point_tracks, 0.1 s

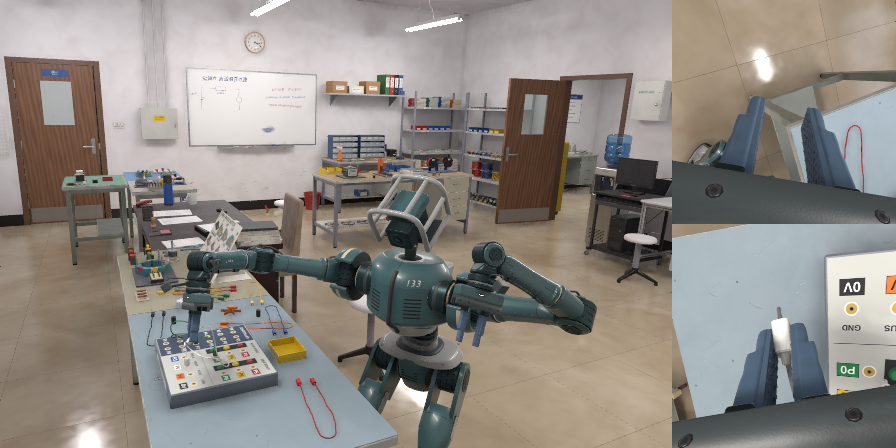R -397 313 1385, -7 99 -15, -55 9 83, 12. L 312 272 1184, -27 95 -14, -96 -28 -1, 30. Base. Camera 846, 2 -97 -23
0: (196.1, 292.4, 1.402)
1: (193.1, 336.7, 1.371)
2: (189.5, 335.5, 1.398)
10: (478.8, 288.9, 1.201)
11: (456.9, 335.3, 1.183)
12: (477.1, 341.1, 1.184)
base: (0.000, 0.000, 0.000)

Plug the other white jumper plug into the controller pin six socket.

0: (193.5, 282.1, 1.432)
1: (190.9, 325.1, 1.407)
2: (190.6, 324.5, 1.426)
10: (478.7, 288.8, 1.201)
11: (456.8, 335.2, 1.184)
12: (477.0, 341.0, 1.184)
